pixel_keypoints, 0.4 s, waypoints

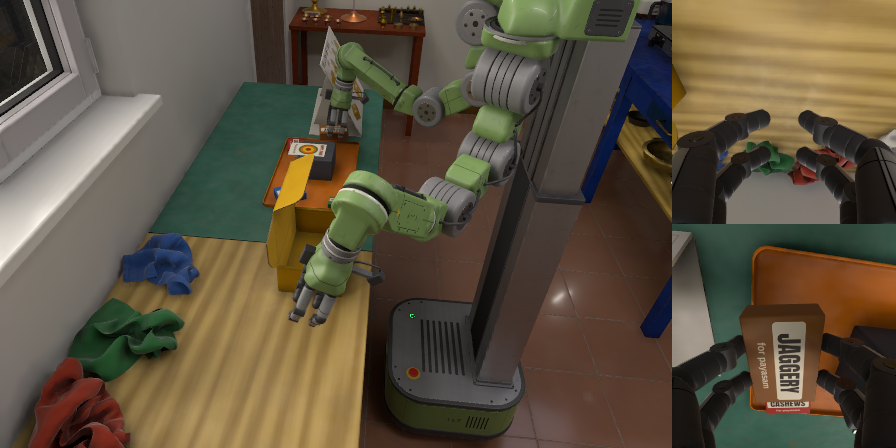R -4 -325 1695, -19 77 60, 4 62 -78, 58, tips 18 -37 146, 18 37 147, -18 37 147, -18 -37 146. L -52 146 866, -37 70 61, -11 62 -78, 23, tips 19 20 147, 18 -20 146, -18 -20 147, -18 20 146. Base. Camera 877, 2 -78 -62

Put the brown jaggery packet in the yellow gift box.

R506295454498340453498353459t500509499i500486498m500487498r500514498 L494556500467639497471609502t500500500i500500500m500500500r500500500 B500500500
